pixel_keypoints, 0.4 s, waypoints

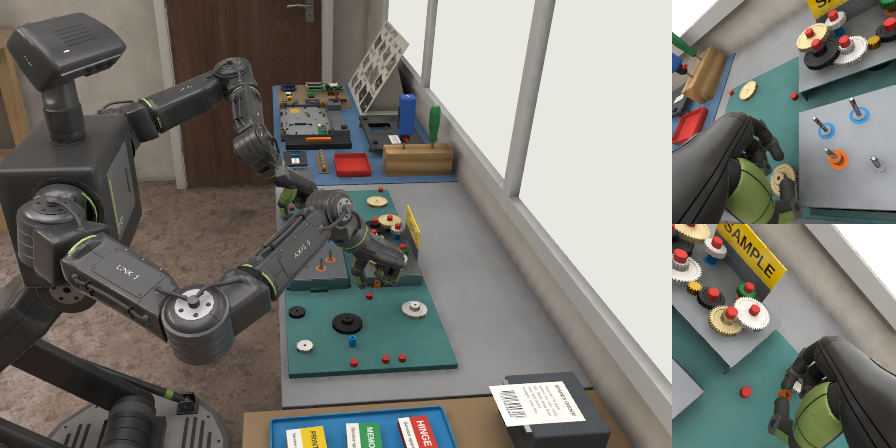R 79 122 1130, -1 87 49, 94 -16 31, 2, tips 18 34 106, 18 57 108, 6 45 63, -10 43 56, -22 41 51. L -81 -10 1369, -2 87 49, -86 23 -45, 11, tips 17 -28 106, 17 -66 108, 6 -43 71, -10 -41 62, -22 -40 55. Base. Camera 715, 2 -87 -49

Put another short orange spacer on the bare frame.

R505479539500560538507558537t500505498i501493496m500500500r500501500l501500501 L456401550451470552461469545t500500500i500500500m500499503r500500504l500500503 B500500500
